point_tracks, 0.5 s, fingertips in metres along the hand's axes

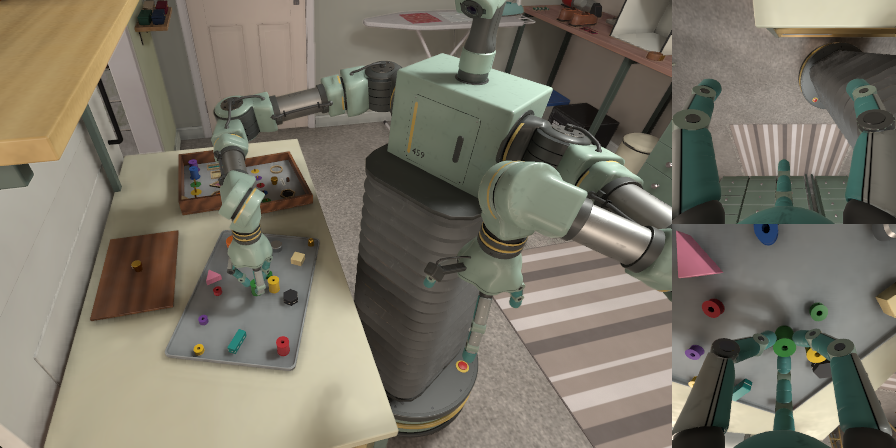R -190 137 931, -2 75 66, 100 5 -2, 24, tips 0 -19 147, 17 10 147, -18 10 147. L 220 140 643, -3 75 66, -69 -49 53, 142, tips 0 82 147, 71 -41 147, -71 -41 147. Base. Camera 764, 3 -75 -66
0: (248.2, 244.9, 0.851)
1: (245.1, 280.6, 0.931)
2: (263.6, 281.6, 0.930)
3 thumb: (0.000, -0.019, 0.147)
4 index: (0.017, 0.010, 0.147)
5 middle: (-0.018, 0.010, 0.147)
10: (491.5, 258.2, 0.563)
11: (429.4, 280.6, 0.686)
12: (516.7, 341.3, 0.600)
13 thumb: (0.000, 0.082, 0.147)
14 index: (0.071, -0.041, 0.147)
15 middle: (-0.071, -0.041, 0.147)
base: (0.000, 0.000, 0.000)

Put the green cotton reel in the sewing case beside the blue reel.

0: (247.8, 241.8, 0.845)
1: (248.3, 278.3, 0.925)
2: (259.7, 278.9, 0.924)
3 thumb: (0.000, -0.011, 0.143)
4 index: (0.008, 0.004, 0.142)
5 middle: (-0.007, 0.004, 0.142)
10: (491.4, 258.1, 0.564)
11: (429.3, 280.7, 0.686)
12: (516.6, 341.3, 0.600)
